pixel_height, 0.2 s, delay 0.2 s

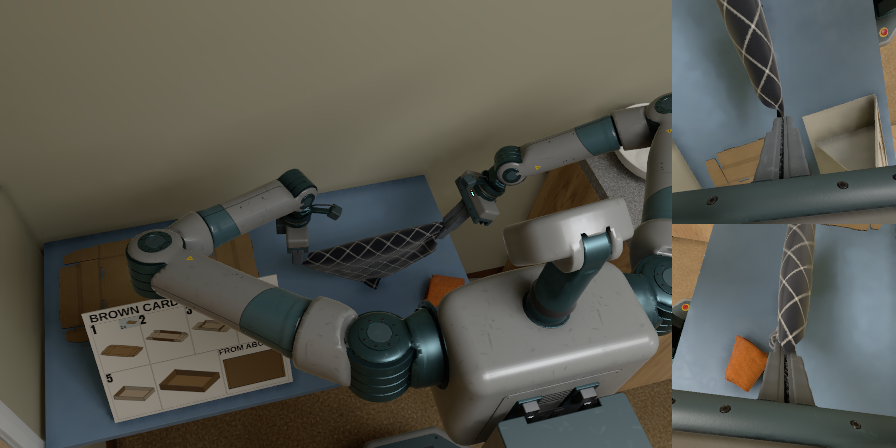R 310 1362 934, -49 86 -13, -24 1 97, 2. L -42 1351 846, 0 100 -1, 7 -1 -100, 1. Base. Camera 1550, 3 82 57, 100 -4 0

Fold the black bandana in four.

R434230157500500500498 L294255166500500500499 B500500500
